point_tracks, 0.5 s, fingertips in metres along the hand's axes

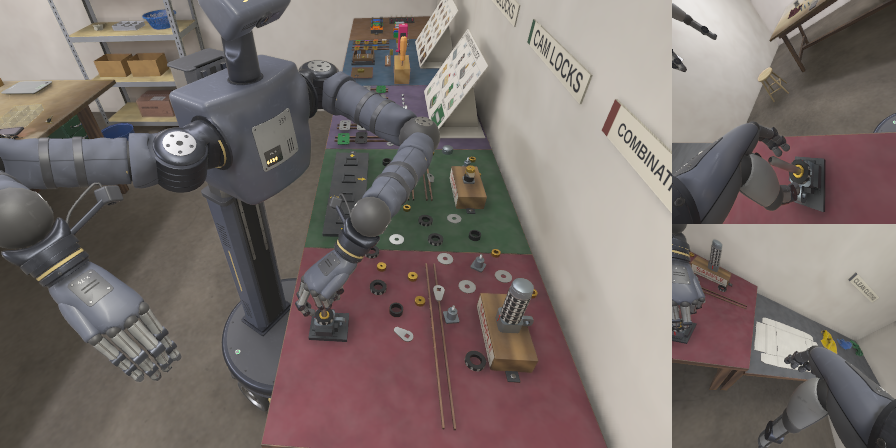R -276 164 563, 5 75 66, 85 32 -43, 96, tips 15 -12 123, 21 106 124, 4 106 125, -13 107 122, -28 104 102. L -27 161 820, 4 75 66, 87 -35 34, 47, tips 14 -17 124, 24 -79 126, 6 -78 125, -10 -42 58, -22 -40 53. Camera 753, -5 -75 -66
0: (105.8, 282.8, 0.484)
1: (117.4, 320.3, 0.587)
2: (169.4, 356.0, 0.538)
3 thumb: (0.015, -0.012, 0.123)
4 index: (0.021, 0.106, 0.124)
5 middle: (0.004, 0.106, 0.125)
6 ring: (-0.013, 0.107, 0.122)
7 little: (-0.028, 0.104, 0.102)
10: (318.1, 260.7, 0.741)
11: (336.3, 293.5, 0.832)
12: (307.9, 306.9, 0.809)
13 thumb: (0.014, -0.017, 0.124)
14 index: (0.024, -0.079, 0.126)
15 middle: (0.006, -0.078, 0.125)
16 ring: (-0.010, -0.042, 0.058)
17 little: (-0.022, -0.040, 0.053)

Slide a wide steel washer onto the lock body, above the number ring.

0: (105.6, 282.8, 0.484)
1: (117.3, 320.3, 0.587)
2: (169.3, 356.0, 0.538)
10: (314.3, 231.6, 0.691)
11: (334.5, 269.6, 0.783)
12: (303.2, 283.6, 0.759)
13 thumb: (0.015, -0.015, 0.124)
14 index: (0.024, -0.080, 0.126)
16 ring: (-0.010, -0.040, 0.065)
17 little: (-0.021, -0.039, 0.059)
